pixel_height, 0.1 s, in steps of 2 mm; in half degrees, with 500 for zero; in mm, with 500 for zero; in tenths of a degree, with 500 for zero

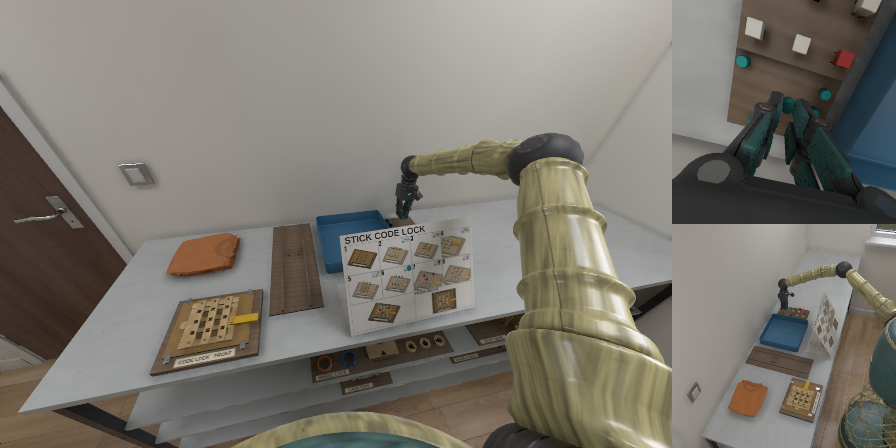R 310 587 876, 1 100 0, -98 1 -19, 14. Base. Camera 1501, 0 60 80, 100 0 0

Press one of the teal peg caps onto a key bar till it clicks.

R396209472500500500486
